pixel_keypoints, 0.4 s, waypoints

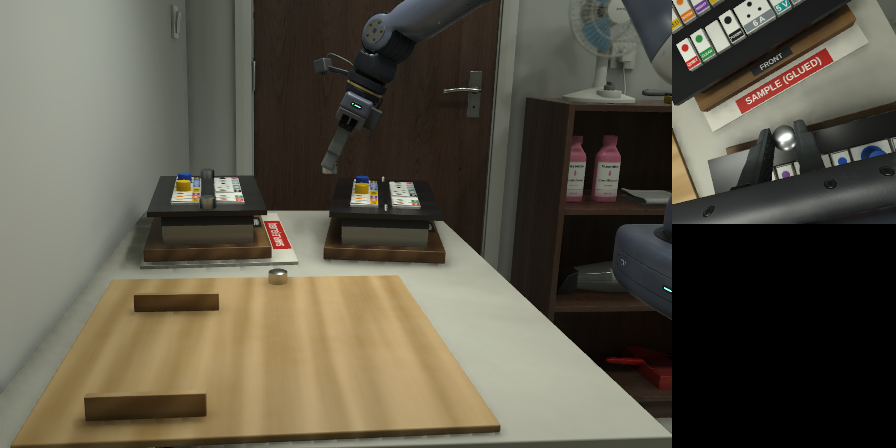R -11 -108 1177, -43 87 22, 5 -22 97, 24. Base. Camera 308, 2 -97 -23

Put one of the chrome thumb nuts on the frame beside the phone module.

R563307596534396600535393589 B500500500
